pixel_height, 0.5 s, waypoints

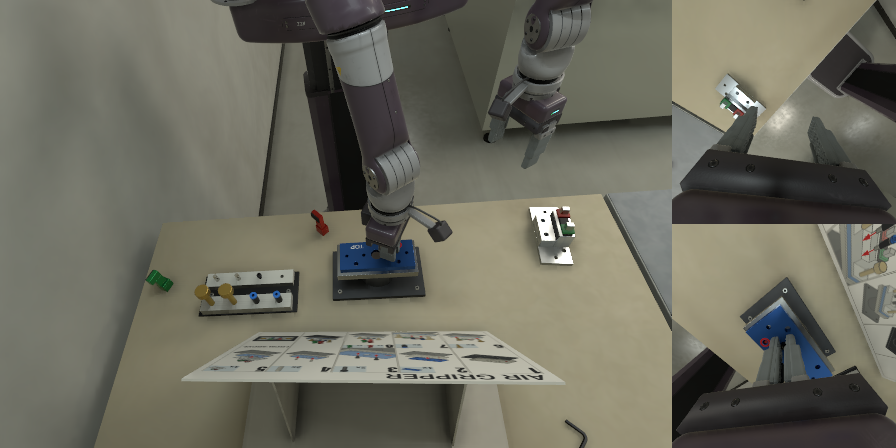R 35 628 383, 0 100 0, -44 0 -90, 9. L 266 529 527, 0 100 -1, -50 1 87, 72. Base. Camera 719, -8 81 58, 99 10 0

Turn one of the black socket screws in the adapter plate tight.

R388249091500537500515 L512146190 B500500500
